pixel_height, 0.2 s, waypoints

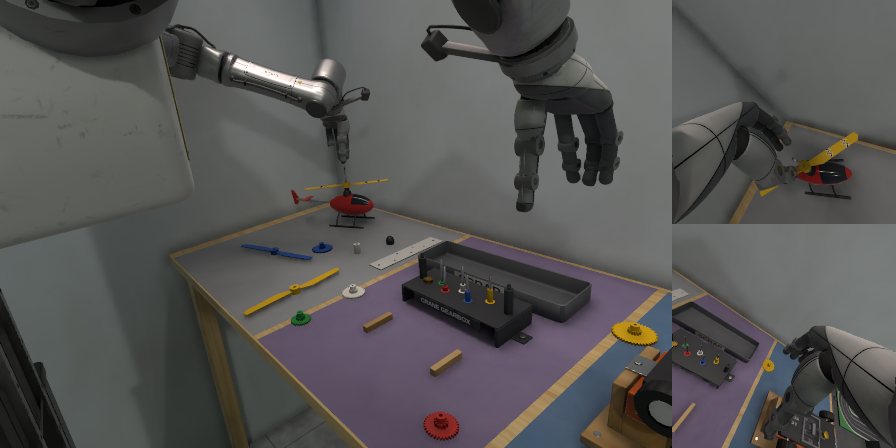R 227 151 465, 0 100 0, 83 0 56, 104, tips 9 -10 133, 25 112 135, 7 113 135, -11 113 131. L -6 227 1164, 0 100 -1, 1 -1 -100, 33, tips 15 -27 134, 25 -75 135, 7 -75 135, -11 -43 71. Base. Camera 424, -4 34 94, 99 12 0

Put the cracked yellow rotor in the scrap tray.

R551184273500500500500 L343156193501500500501t500499500r500500500 B500500500
